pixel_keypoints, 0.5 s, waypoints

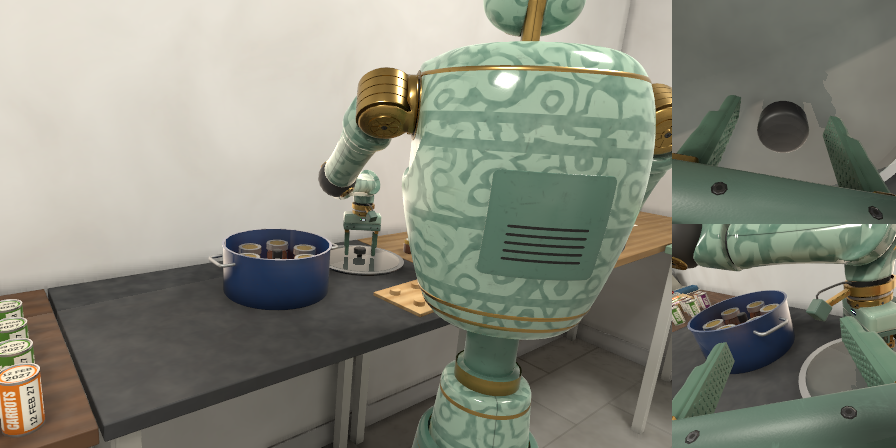R 233 -30 1328, -100 -5 3, 5 -24 97, 90. L 74 85 1492, -6 97 25, -100 -5 -4, 70. Base. Camera 479, 6 -97 -25

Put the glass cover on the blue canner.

R627486500 L525483500515538501530539500 B500500500
